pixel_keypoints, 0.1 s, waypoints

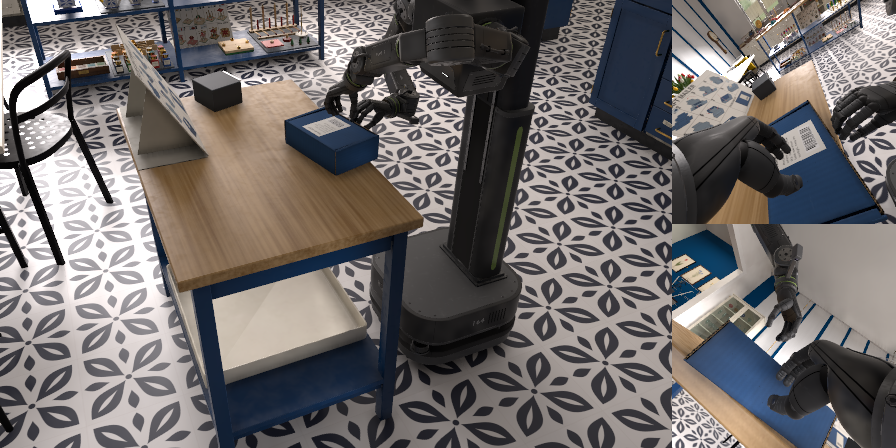R 69 -282 1791, -66 74 -13, -41 -49 -77, 20, tips 13 23 104, 18 56 105, 3 56 105, -10 57 102, -23 58 92. L 25 -300 1660, 6 76 65, 75 39 -53, 30, tips 13 -18 105, 18 -60 106, 3 -61 106, -10 -61 102, -23 -63 91. Base. Camera 1651, 0 -81 -59

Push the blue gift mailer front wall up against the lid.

R550309500525360502519345498t500500500i500500500m500499499r500500500l500500500 L510272477519339478505331479t500500499i500500500m500500501r500500500 B500499500
